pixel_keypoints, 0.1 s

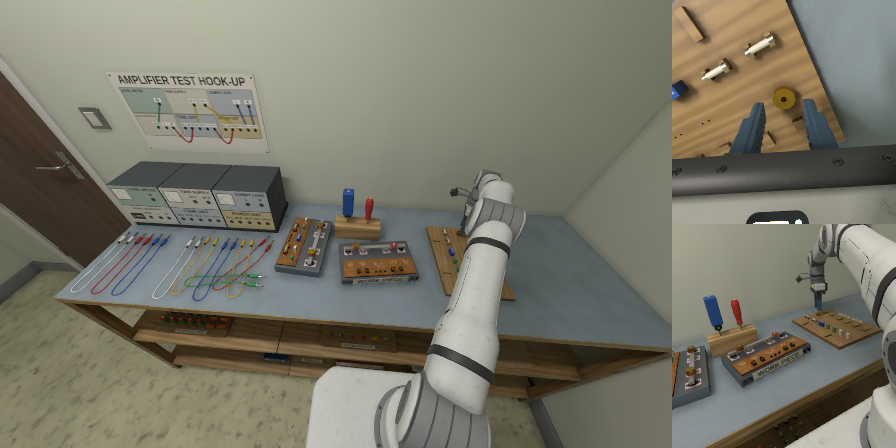R 536 13 944, -1 74 68, 46 -60 66, 37. Base. Camera 717, 0 -73 -68

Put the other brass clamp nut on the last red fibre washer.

R637470503625510503626498503 B500500500
